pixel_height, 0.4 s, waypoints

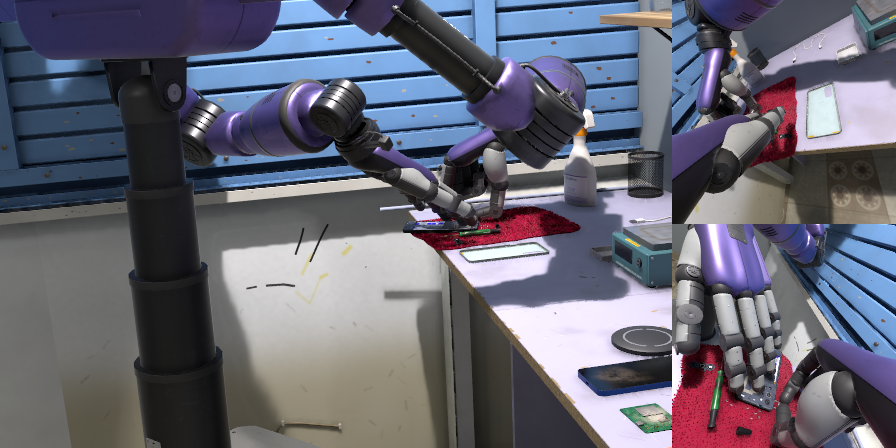R 270 517 1960, -5 100 -5, -91 -2 42, 0, tips 28 72 195, 31 99 198, 12 78 112, -17 74 101, -38 72 92. L 106 521 1769, -5 100 -4, -77 -6 -64, 52, tips 97 -182 130, 47 -251 169, 7 -268 178, -31 -254 171, -70 -215 149. Camera 526, -2 25 97, 100 7 0

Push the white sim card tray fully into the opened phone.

R473220008501501500500t501503499i500497499m500500500r500500499l501500500 L405251003497499504498t500499500m497504505r500501500l499500500
